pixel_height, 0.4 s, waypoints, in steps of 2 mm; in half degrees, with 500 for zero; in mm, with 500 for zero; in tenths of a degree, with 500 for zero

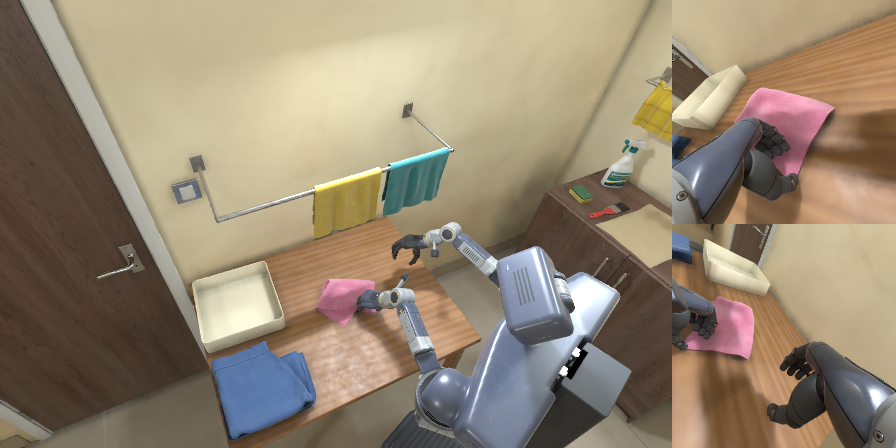R 273 1262 1022, -21 98 -5, -91 -17 37, 53, tips 15 13 124, 21 80 126, 4 80 125, -13 81 122, -28 83 109. L 142 1358 863, 3 99 12, 87 3 -50, 35, tips 15 -22 124, 21 -72 126, 4 -72 126, -12 -73 122, -28 -75 109. Base. Camera 2159, 0 72 70, 100 0 0

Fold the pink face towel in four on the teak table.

R402258449500500500501t500499500i500500500m500500500r500500500l500500500 L371306399501500500501t500501501i500500500m500501499r500499500l500500500 B500499500
